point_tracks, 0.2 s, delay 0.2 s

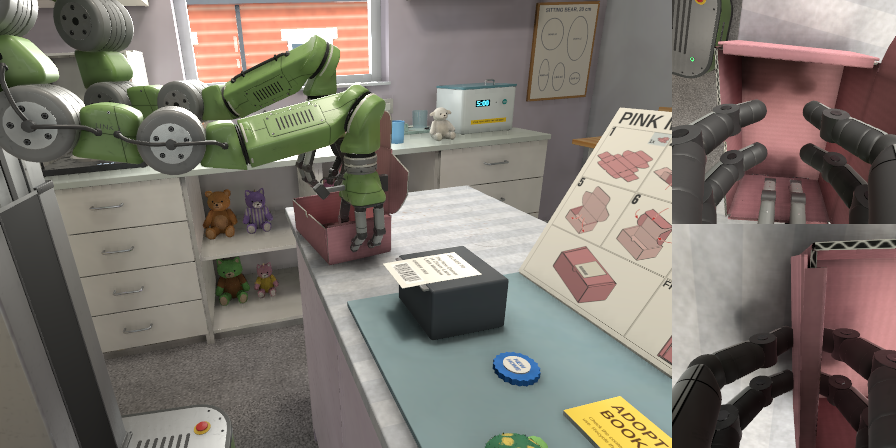R 53 42 812, 5 93 36, -37 -32 87, 3, tips 19 2 142, 18 21 143, -18 21 143, -18 2 142. L -24 -93 925, 5 94 35, 90 -19 40, 26, tips 19 21 146, 18 -21 147, -18 -21 146, -18 21 147. Base. Camera 1208, -5 -93 -35
0: (360.4, 184.9, 0.769)
1: (364.8, 246.6, 0.802)
2: (359.7, 242.2, 0.823)
3: (0.019, 0.002, 0.142)
4: (0.018, 0.021, 0.143)
5: (-0.018, 0.021, 0.143)
6: (-0.018, 0.002, 0.142)
10: (320.7, 125.8, 0.883)
11: (333.3, 179.4, 0.934)
12: (314.6, 182.5, 0.916)
13: (0.019, 0.021, 0.146)
14: (0.018, -0.021, 0.147)
15: (-0.018, -0.021, 0.146)
16: (-0.018, 0.021, 0.147)
base: (0.000, 0.000, 0.000)

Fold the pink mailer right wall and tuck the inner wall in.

0: (387.5, 194.4, 0.734)
1: (391.0, 258.4, 0.768)
2: (385.2, 254.5, 0.785)
3: (0.018, 0.016, 0.133)
4: (0.018, -0.001, 0.135)
5: (-0.018, -0.002, 0.134)
6: (-0.018, 0.025, 0.127)
10: (321.1, 126.2, 0.883)
11: (333.7, 179.7, 0.934)
12: (315.0, 182.9, 0.916)
13: (0.019, 0.021, 0.147)
15: (-0.018, -0.021, 0.147)
